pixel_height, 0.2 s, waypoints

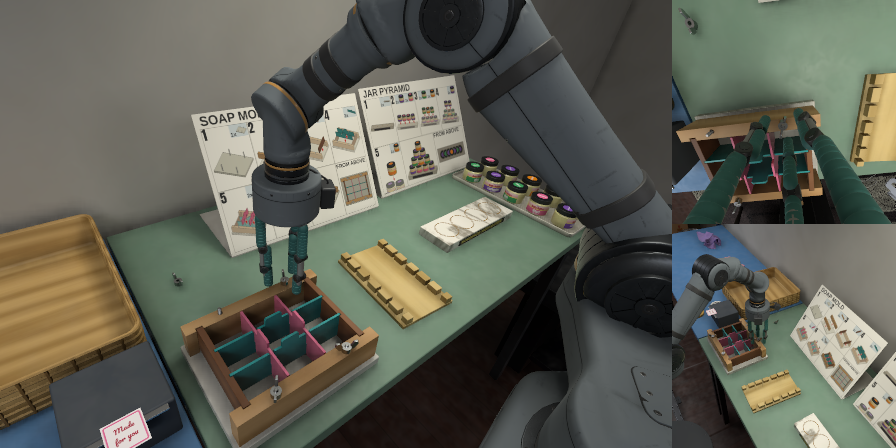R -50 454 487, 0 100 0, 28 0 96, 44. Base. Camera 539, 5 57 82, 100 -8 0

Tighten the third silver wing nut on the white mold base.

R285275085500500500500
